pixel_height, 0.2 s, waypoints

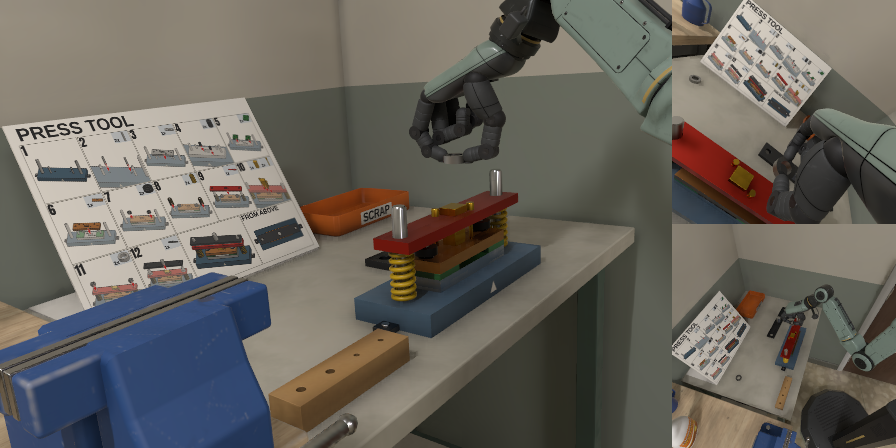R 152 140 850, -3 100 2, -77 -4 63, 13, tips 23 34 129, 23 77 131, 8 53 76, -14 51 67. Base. Camera 306, -2 24 97, 100 8 0

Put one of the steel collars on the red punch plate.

R478158163501495499487t500503498i501494498m500500500r500500500 B500500500
